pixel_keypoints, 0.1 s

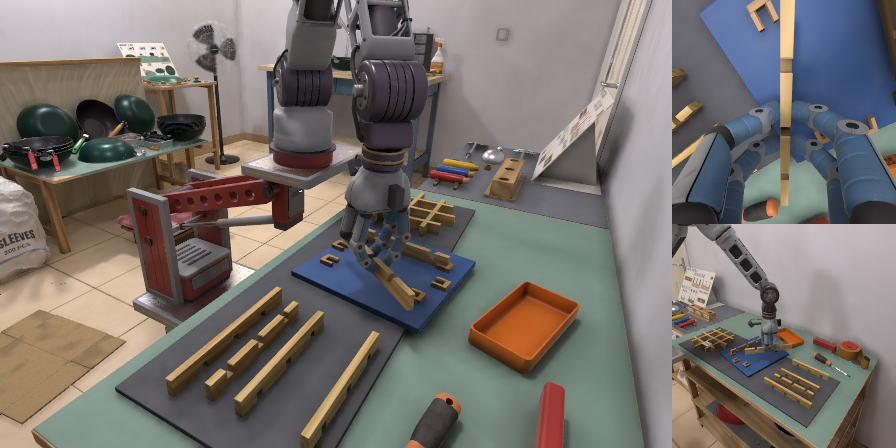R 57 51 637, -5 89 46, 90 -16 41, 4, tips 18 -8 147, 18 12 146, -18 11 146, -18 -9 146. Base. Camera 406, 4 -90 -43

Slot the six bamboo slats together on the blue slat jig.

R554428568541530564549526565t500520490i500470484m500472484r500527485
